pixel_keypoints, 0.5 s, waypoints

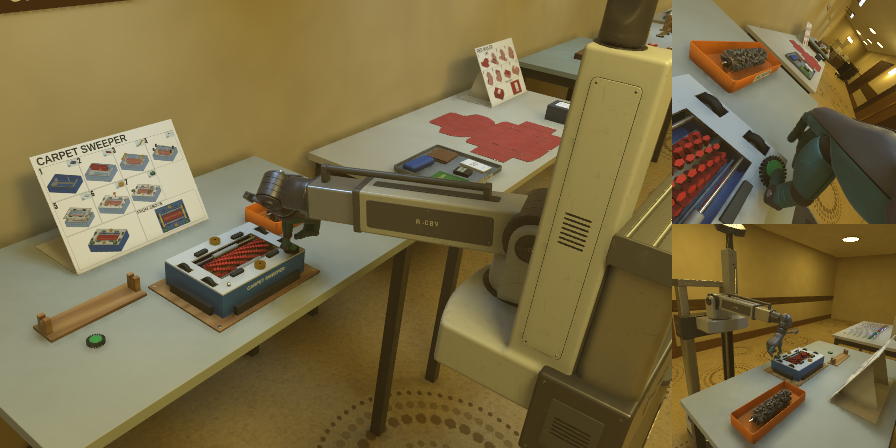R -99 48 1637, -5 86 51, 55 -40 73, 23, tips 16 19 106, 16 78 105, 6 36 87, -9 31 78, -18 32 69. Base. Camera 912, 8 -88 -48

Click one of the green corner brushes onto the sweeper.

R462472508456540508468526511t500499500i500500500m500500500r500500499l500501501 B500500500
